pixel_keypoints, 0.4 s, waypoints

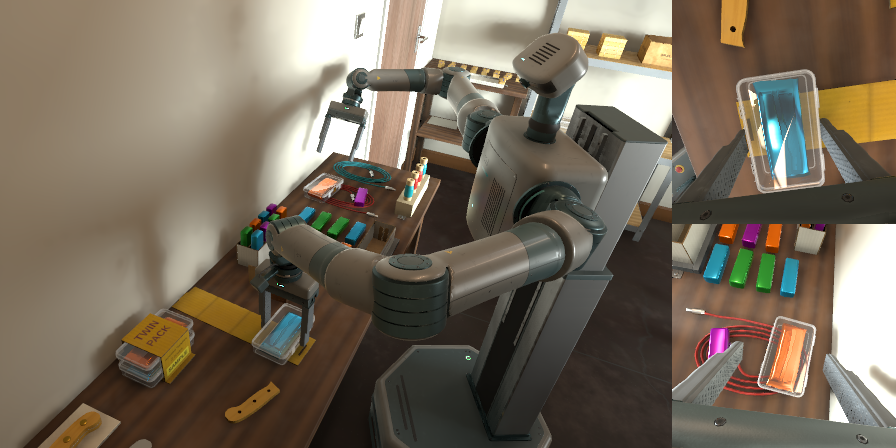R -3 -238 1605, -31 95 3, -92 -30 25, 104. L -114 238 1061, -8 83 55, -90 -30 32, 89. Camera 833, 8 -83 -56

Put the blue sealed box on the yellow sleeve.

R507369541511425537481409544 L450597500429644499469670501
